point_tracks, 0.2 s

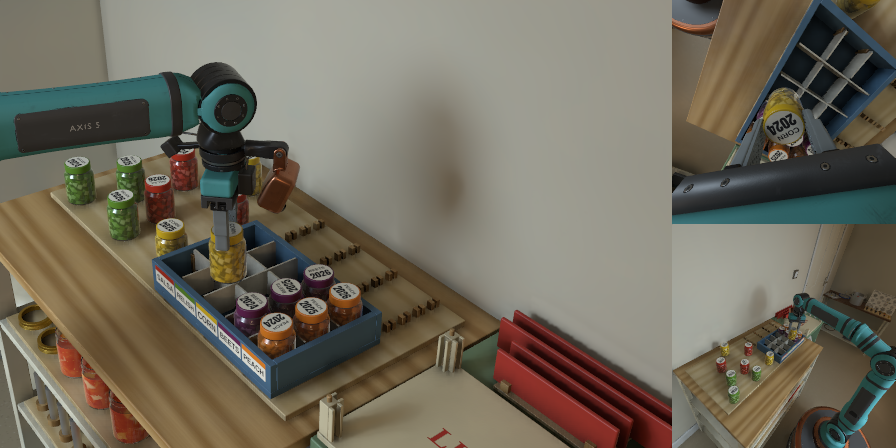R -169 13 1382, -3 85 52, 10 -52 85, 49. Camera 946, 3 -85 -53
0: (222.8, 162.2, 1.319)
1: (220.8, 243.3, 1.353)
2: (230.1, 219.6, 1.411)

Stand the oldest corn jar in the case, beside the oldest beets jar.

0: (222.9, 170.8, 1.327)
1: (221.8, 249.4, 1.365)
2: (229.7, 228.9, 1.415)
